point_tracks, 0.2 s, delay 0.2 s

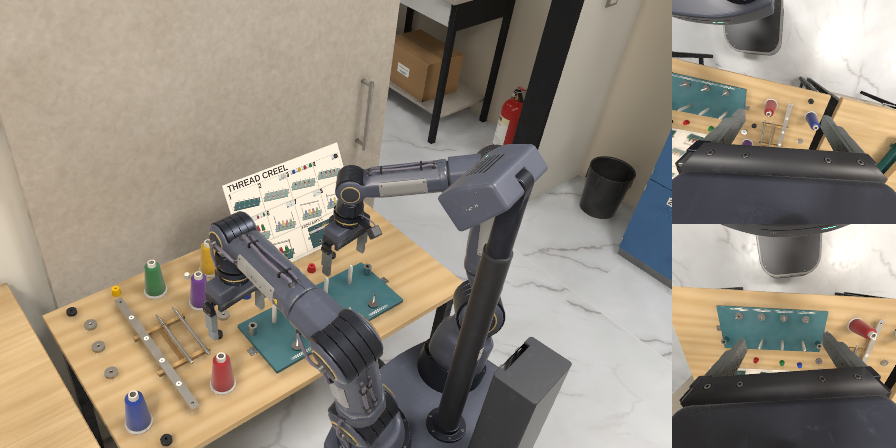R 19 84 1623, -7 76 64, -69 43 -58, 110. L -199 188 1353, -7 76 64, -69 43 -58, 110. Base. Camera 1436, 7 -76 -64
0: (346.8, 219.7, 1.546)
1: (360.9, 245.5, 1.661)
2: (324.2, 270.3, 1.585)
10: (234.3, 274.0, 1.276)
11: (210.4, 333.4, 1.316)
12: (260.5, 300.4, 1.391)
base: (0.000, 0.000, 0.000)

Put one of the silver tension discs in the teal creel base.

0: (345.5, 219.2, 1.549)
1: (359.8, 245.1, 1.663)
2: (323.1, 269.9, 1.588)
10: (232.8, 273.2, 1.279)
11: (209.2, 332.7, 1.318)
12: (259.2, 299.8, 1.394)
base: (0.077, -0.001, -0.069)
